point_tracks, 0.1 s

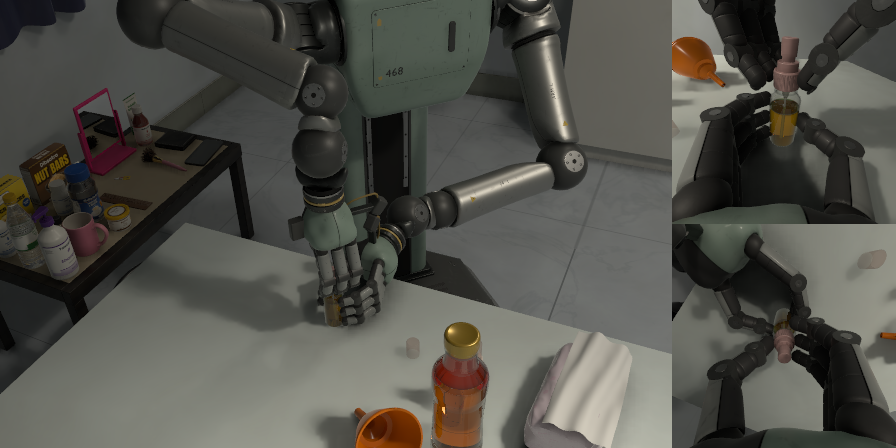R -7 85 1131, 7 80 59, 42 51 -75, 21, tips 0 -20 145, 23 15 146, 0 19 147, -23 15 146. L 0 128 1170, -56 61 -57, -82 -29 49, 26, tips 0 22 144, 23 -22 147, 0 -22 147, -23 -22 147. Camera 1551, -6 -80 -59
0: (324.8, 215.6, 1.060)
1: (325.2, 269.9, 1.146)
2: (336.1, 284.8, 1.116)
3: (0.000, -0.020, 0.145)
4: (0.023, 0.015, 0.146)
5: (0.000, 0.019, 0.147)
6: (-0.023, 0.015, 0.146)
10: (374.0, 255.2, 1.238)
11: (323.8, 296.9, 1.181)
12: (346.9, 306.7, 1.158)
13: (0.000, 0.022, 0.144)
14: (0.023, -0.022, 0.147)
15: (0.000, -0.022, 0.147)
16: (-0.023, -0.022, 0.147)

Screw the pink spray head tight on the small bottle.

0: (324.5, 215.8, 1.060)
1: (329.5, 272.1, 1.142)
2: (331.0, 282.8, 1.121)
3: (0.000, -0.018, 0.144)
5: (0.000, 0.015, 0.146)
10: (373.7, 255.2, 1.238)
11: (327.2, 298.5, 1.177)
12: (342.8, 305.1, 1.162)
13: (0.000, -0.006, 0.130)
14: (0.023, -0.006, 0.141)
15: (0.000, -0.006, 0.141)
16: (-0.023, -0.006, 0.141)
